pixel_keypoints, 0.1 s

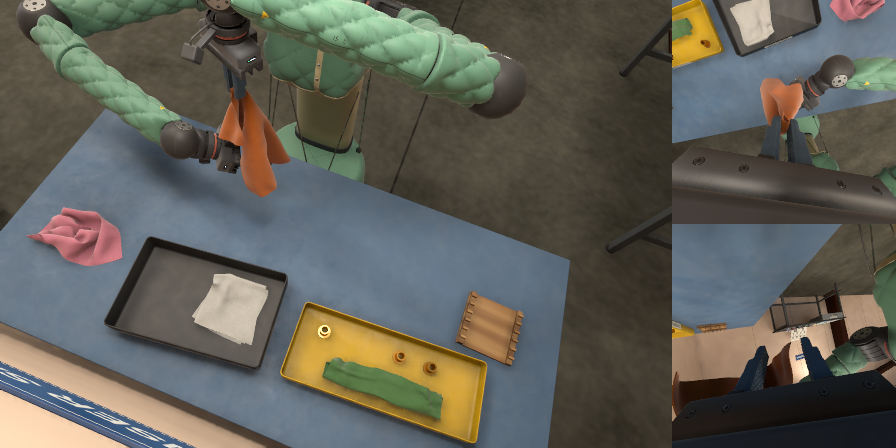R -182 -176 1079, 86 9 51, -16 -89 43, 46. L -187 -254 789, -11 47 87, -69 -67 27, 11. Base. Camera 1089, 9 -44 -89

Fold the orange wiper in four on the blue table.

R382385501429402508428390493 L393215500396291499404303501 B500500500
